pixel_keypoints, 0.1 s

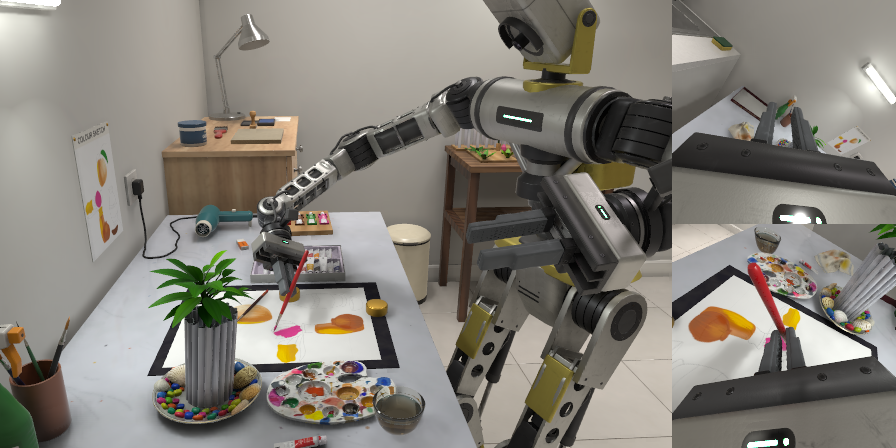R -98 134 1087, 24 76 -61, -73 -27 -62, 8. L 140 20 497, -99 14 -9, -16 -74 66, 22. Base. Camera 572, 0 -94 -34

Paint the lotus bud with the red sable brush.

R443527502457596500449593505 L768504500 B500500500
